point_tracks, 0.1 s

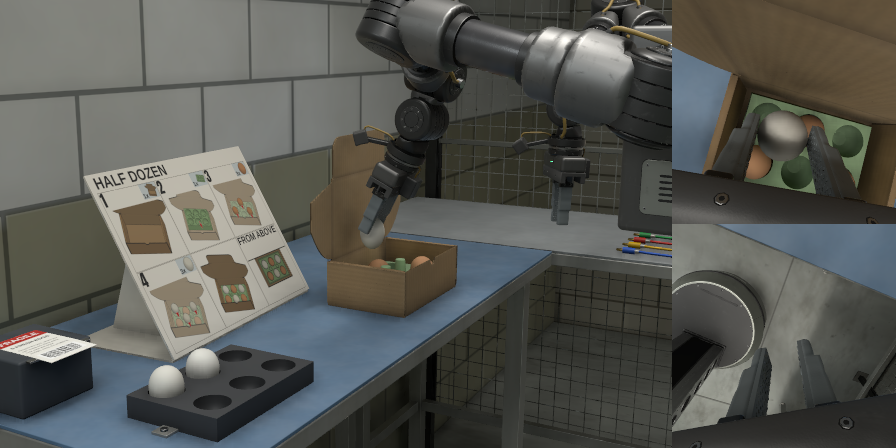R 427 -14 1682, -3 98 20, -7 -21 98, 25. L 65 -1 1567, -39 84 37, 44 -18 88, 44. Base. Camera 1308, 0 -98 -20
0: (564.2, 153.4, 1.657)
1: (562.5, 218.3, 1.660)
2: (555.1, 213.6, 1.704)
10: (399.4, 163.6, 1.523)
11: (378.5, 219.2, 1.595)
12: (363.8, 225.5, 1.539)
base: (0.000, 0.000, 0.000)

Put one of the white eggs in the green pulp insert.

0: (564.2, 153.3, 1.657)
1: (562.5, 218.2, 1.659)
2: (555.1, 213.5, 1.703)
10: (412.2, 160.3, 1.568)
11: (391.8, 214.1, 1.641)
12: (377.7, 219.9, 1.589)
